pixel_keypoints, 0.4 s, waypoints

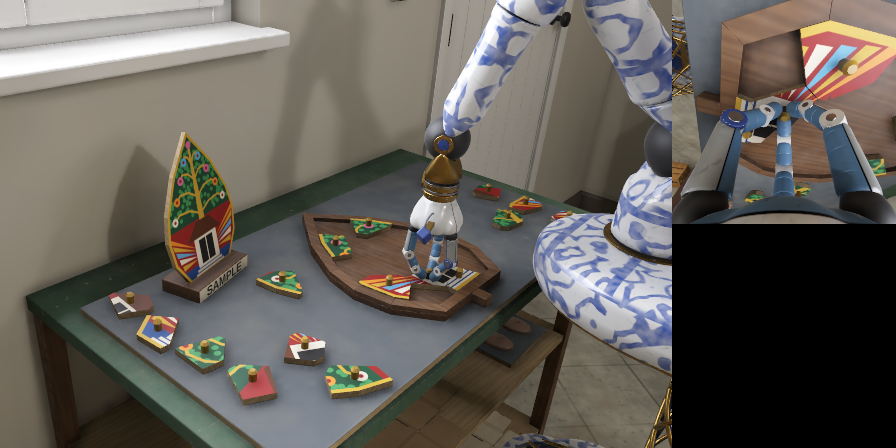R 168 85 1184, -5 89 45, -62 -38 68, 8, tips 0 -11 146, 10 6 147, -11 6 146. Base. Camera 653, 6 -89 -45

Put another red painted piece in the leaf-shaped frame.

R600479500600575498584563502t500496500i504502500m497501500 B500500500
